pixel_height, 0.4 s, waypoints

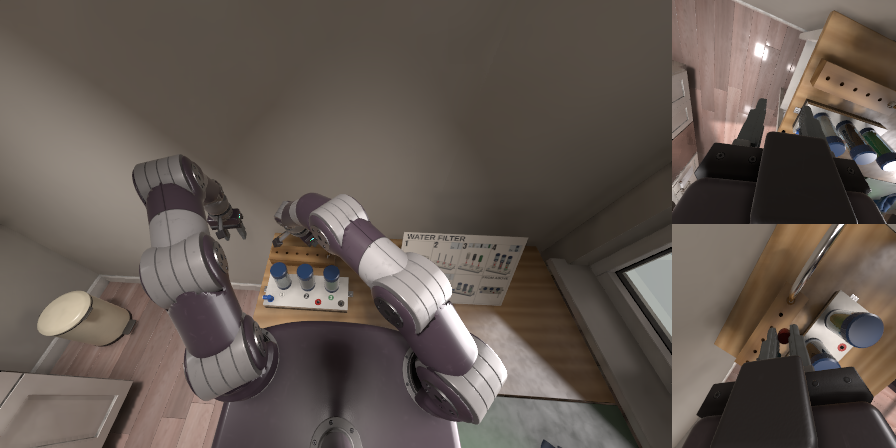R -82 731 460, 23 95 22, 66 1 -75, 18. L -363 715 471, 0 100 0, 100 0 10, 48. Base. Camera 938, 0 81 59, 100 0 0

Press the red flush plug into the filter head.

R313275212499451500482 L235234223500500500500 B500500500
